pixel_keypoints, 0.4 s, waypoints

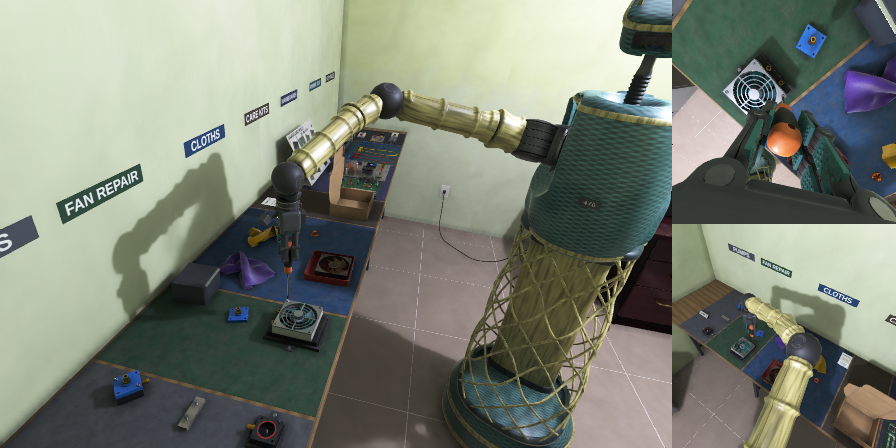R -140 81 1122, -6 88 48, -31 -47 82, 30. Base. Camera 858, 6 -87 -48

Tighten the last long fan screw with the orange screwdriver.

R451486500452543511451537488 B500500500
